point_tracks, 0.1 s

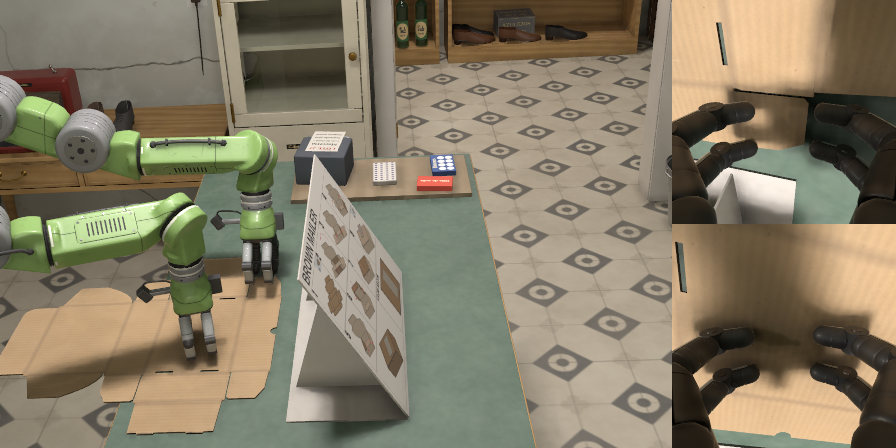R -241 213 1601, 7 86 50, -21 -48 85, 45, tips 19 -30 130, 18 31 130, -18 31 131, -18 -30 130. L -142 110 1758, 6 96 29, 5 -29 96, 46, tips 18 31 130, 18 -31 130, -18 -31 130, -18 31 130. Base. Camera 949, -6 -87 -49
0: (189.5, 286.7, 1.542)
1: (201.2, 353.5, 1.574)
2: (198.3, 331.9, 1.629)
3: (0.019, -0.030, 0.130)
4: (0.018, 0.031, 0.130)
5: (-0.018, 0.031, 0.131)
6: (-0.018, -0.030, 0.130)
10: (257.2, 220.3, 1.724)
11: (264.4, 273.2, 1.790)
12: (260.1, 285.0, 1.727)
13: (0.018, 0.031, 0.130)
14: (0.018, -0.031, 0.130)
15: (-0.018, -0.031, 0.130)
16: (-0.018, 0.031, 0.130)
base: (0.000, 0.000, 0.000)

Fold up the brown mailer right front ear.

0: (190.7, 294.2, 1.548)
1: (201.6, 361.1, 1.579)
2: (198.6, 338.0, 1.637)
3: (0.019, -0.032, 0.133)
4: (0.018, 0.032, 0.133)
5: (-0.018, 0.032, 0.132)
6: (-0.018, -0.033, 0.134)
10: (258.4, 224.3, 1.719)
11: (265.5, 276.9, 1.786)
12: (261.4, 289.2, 1.723)
